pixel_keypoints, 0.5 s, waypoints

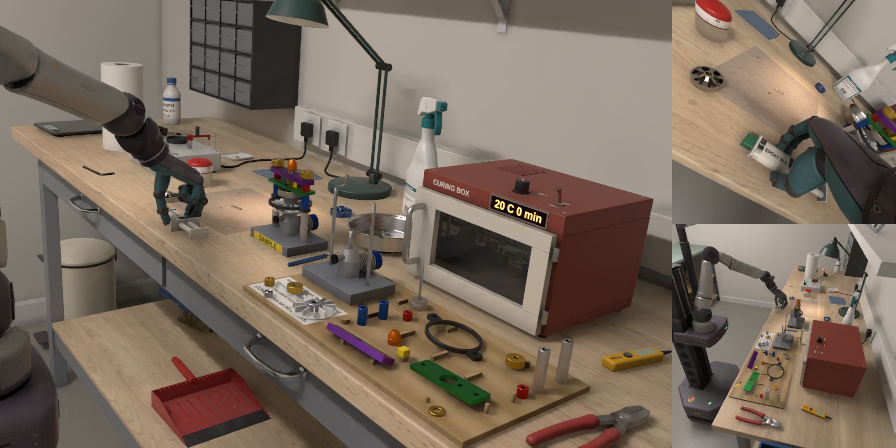R -305 -15 1388, -7 95 31, 80 -13 58, 29, tips 15 22 124, 24 67 126, 6 66 126, -10 42 56, -22 42 51. Base. Camera 456, 7 -95 -31

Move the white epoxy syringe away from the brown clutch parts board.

R343401501325494496360487506t500487499i500515499m500516499r500499502l501498503
